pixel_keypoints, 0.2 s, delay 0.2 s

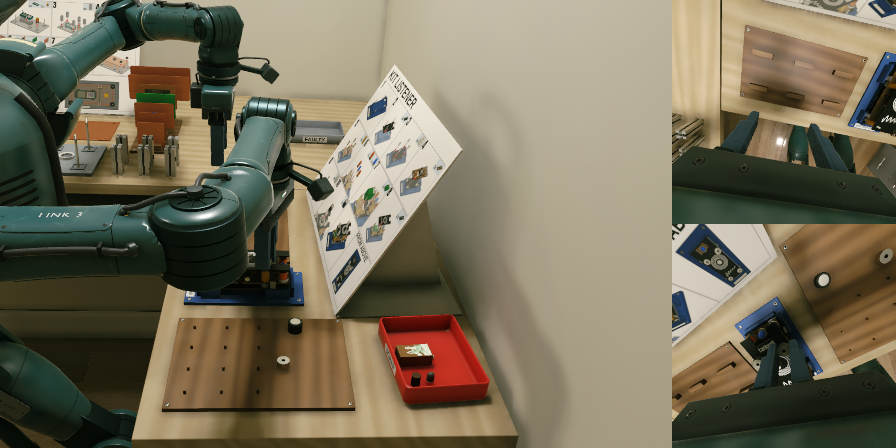R -103 49 1023, -7 88 46, -25 43 -87, 15. L -200 -126 1199, -7 89 46, 8 46 -88, 68. Base. Camera 584, 7 -89 -46

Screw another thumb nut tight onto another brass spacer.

R431436500439547490419551509 L383286500 B500500500
